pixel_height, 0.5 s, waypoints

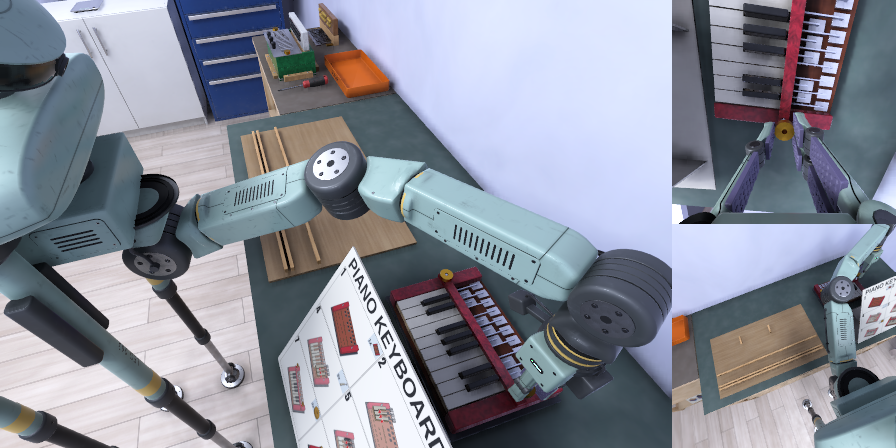R 256 544 175, 0 100 0, 92 0 39, 22. Base. Camera 641, -3 73 68, 100 4 0

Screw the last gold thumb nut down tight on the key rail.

R522388081500501500478 B500500500
